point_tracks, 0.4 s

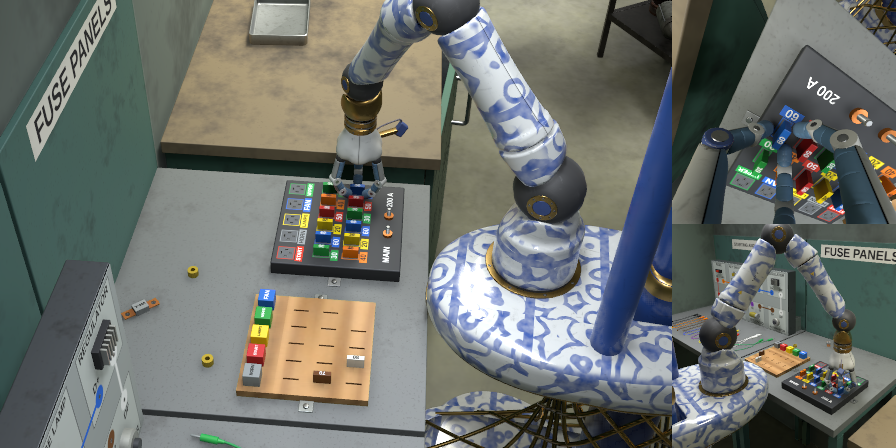R 42 -70 1802, -2 73 68, -5 68 -73, 26, tips 0 -23 146, 17 11 146, -17 10 146. Base. Camera 1212, 1 -74 -68
0: (358.7, 138.0, 1.720)
1: (356.8, 179.3, 1.819)
2: (355.9, 194.6, 1.785)
3: (0.000, -0.023, 0.146)
4: (0.017, 0.011, 0.146)
5: (-0.017, 0.010, 0.146)
base: (0.000, 0.000, 0.000)

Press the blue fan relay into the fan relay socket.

0: (358.6, 135.4, 1.716)
1: (356.8, 176.8, 1.814)
2: (355.9, 192.2, 1.781)
3: (0.000, -0.021, 0.146)
4: (0.018, 0.011, 0.146)
5: (-0.018, 0.010, 0.147)
